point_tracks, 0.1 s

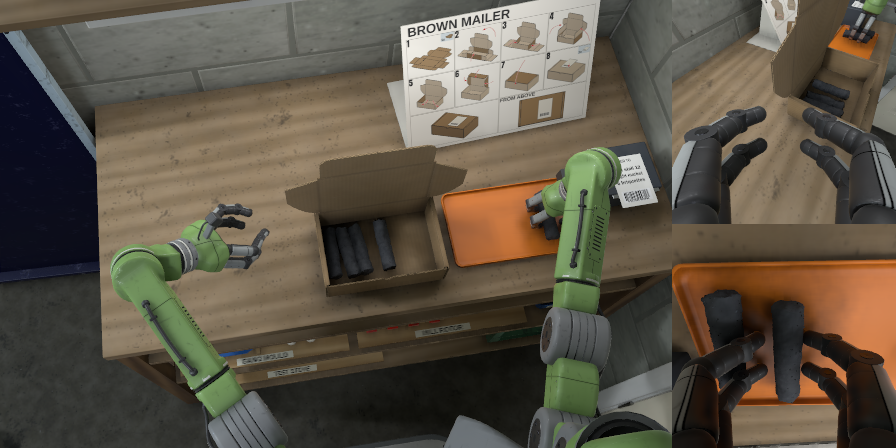R 457 -20 1471, -1 29 96, -99 15 -6, 35, tips 18 -26 146, 18 26 147, -18 26 147, -18 -26 147. L -159 11 1285, 63 -27 72, 63 72 -29, 35, tips 18 25 147, 18 -25 147, -18 -25 147, -18 26 146. Base. Camera 2204, -1 -37 -93
0: (567.3, 194.9, 1.356)
1: (561.1, 211.6, 1.473)
2: (536.0, 215.5, 1.470)
3: (0.018, -0.026, 0.146)
4: (0.018, 0.026, 0.147)
5: (-0.018, 0.026, 0.147)
6: (-0.018, -0.026, 0.147)
10: (199.9, 247.9, 1.198)
11: (258.5, 239.4, 1.277)
12: (241.1, 218.4, 1.293)
13: (0.018, 0.025, 0.147)
14: (0.018, -0.025, 0.147)
15: (-0.018, -0.025, 0.147)
16: (-0.018, 0.026, 0.146)
base: (0.000, 0.000, 0.000)

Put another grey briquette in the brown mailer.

0: (567.4, 194.9, 1.357)
1: (558.9, 211.9, 1.473)
2: (538.2, 215.1, 1.470)
3: (0.018, -0.021, 0.146)
4: (0.018, 0.021, 0.147)
5: (-0.018, 0.022, 0.147)
6: (-0.018, -0.021, 0.147)
10: (199.8, 247.9, 1.198)
11: (258.5, 239.4, 1.277)
12: (241.1, 218.5, 1.293)
14: (0.018, -0.026, 0.147)
15: (-0.018, -0.026, 0.146)
